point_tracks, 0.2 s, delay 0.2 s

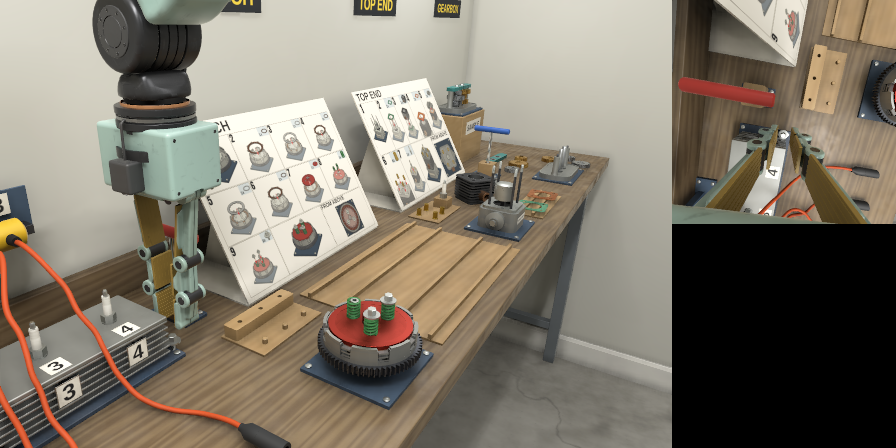R -212 106 704, -2 93 36, 86 20 -47, 25. Camera 1250, 2 -93 -36
0: (165.9, 218.0, 0.660)
1: (162.4, 298.5, 0.714)
2: (186.7, 307.8, 0.693)

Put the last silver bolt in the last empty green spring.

0: (167.4, 231.8, 0.667)
1: (165.2, 311.0, 0.720)
2: (186.3, 319.4, 0.702)
